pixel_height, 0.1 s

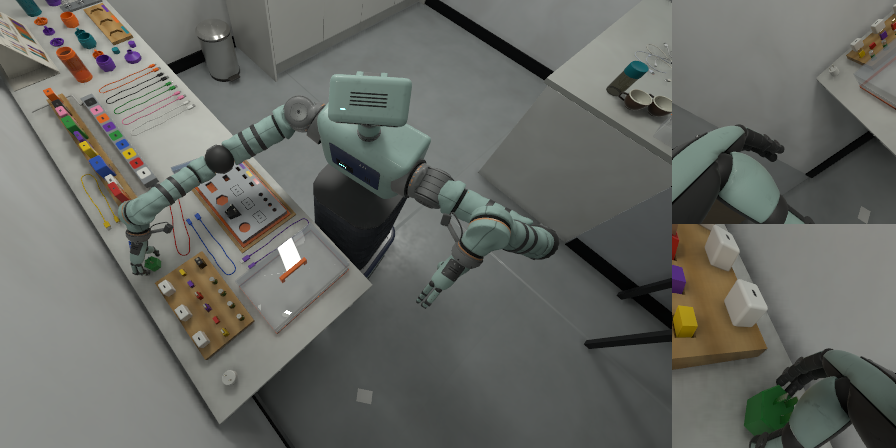R -547 993 325, 1 100 0, -33 0 -94, 51, tips 12 7 105, 20 72 106, 5 69 106. L 271 713 192, 0 100 0, 59 0 81, 81, tips 13 10 103, 18 -89 104, 3 -90 105. Base. Camera 1019, 5 90 44, 100 -6 0

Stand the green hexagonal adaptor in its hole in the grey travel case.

R151262024500500500492t500504500i500497500m500495500 L430284306 B500500500
